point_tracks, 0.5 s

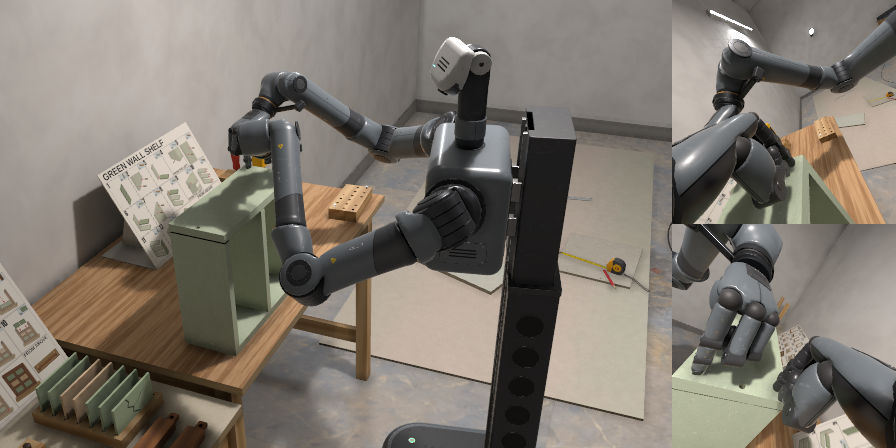R -224 -154 1853, -10 97 22, -65 10 -75, 0, tips 23 44 81, 24 48 124, 6 44 75, -13 40 67. L -131 -133 1813, 12 68 72, -4 73 -68, 0, tips 23 -44 81, 24 -48 124, 6 -44 75, -13 -40 67. Base. Camera 1092, -1 -88 -48
0: (249.5, 113.9, 1.827)
1: (249.1, 161.5, 1.861)
2: (243.2, 161.9, 1.846)
3: (0.023, 0.044, 0.081)
4: (0.024, 0.048, 0.124)
5: (0.006, 0.044, 0.075)
6: (-0.013, 0.040, 0.067)
10: (272.7, 131.3, 1.726)
11: (281.3, 171.7, 1.806)
12: (282.1, 166.2, 1.820)
13: (0.023, -0.044, 0.081)
14: (0.024, -0.048, 0.124)
15: (0.006, -0.044, 0.075)
16: (-0.013, -0.040, 0.067)
base: (0.000, 0.000, 0.000)

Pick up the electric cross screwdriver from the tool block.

0: (248.2, 100.8, 1.812)
1: (248.1, 149.1, 1.846)
2: (242.2, 149.4, 1.831)
4: (0.024, 0.047, 0.123)
6: (-0.013, 0.040, 0.066)
10: (267.8, 120.9, 1.684)
11: (276.9, 162.9, 1.763)
12: (277.7, 157.4, 1.777)
13: (0.023, -0.045, 0.081)
14: (0.024, -0.047, 0.124)
